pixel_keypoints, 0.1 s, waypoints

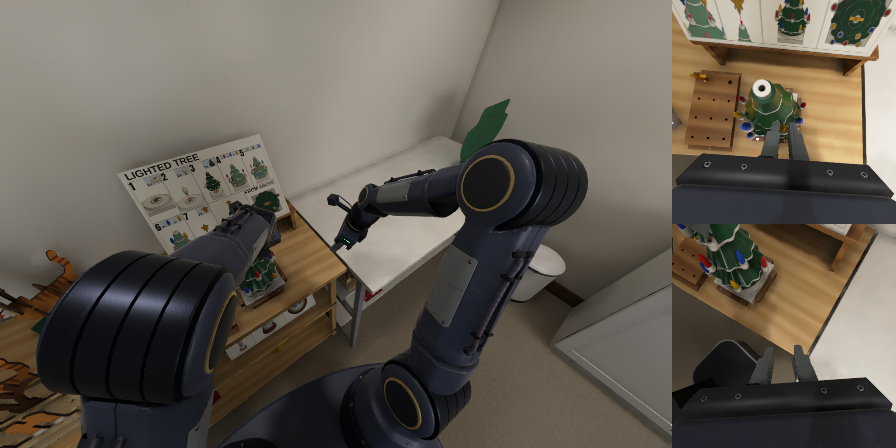R 1 62 721, -43 52 74, 32 -67 67, 28. L -226 80 677, -27 36 89, 81 -42 41, 12. Base. Camera 741, 0 -70 -71

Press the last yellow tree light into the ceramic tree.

R518498500497537501502520500 L421525514426541508420545515 B500500500
